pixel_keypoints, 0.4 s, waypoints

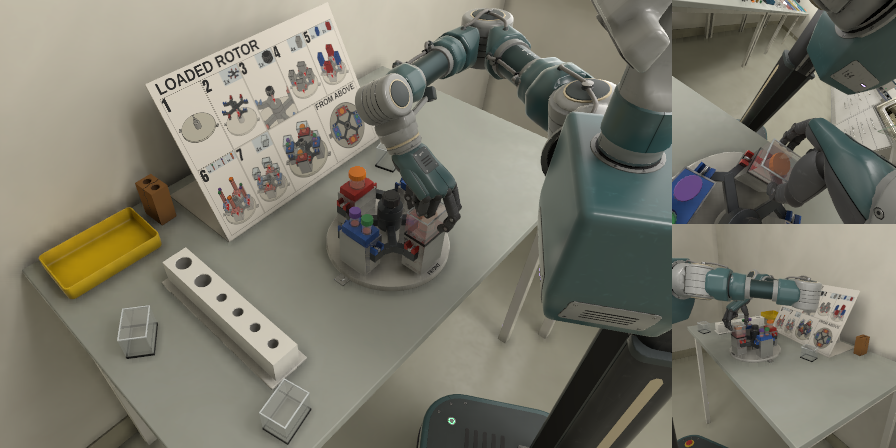R 166 -19 951, 2 71 71, 72 48 -50, 56, tips 14 10 124, 23 81 125, 5 81 125, -10 41 58, -22 41 53. Base. Camera 1583, -1 -71 -71

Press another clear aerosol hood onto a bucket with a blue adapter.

R599402498576468497608496500t501501500i501501500m501501500r500500505l501498506 B500500500
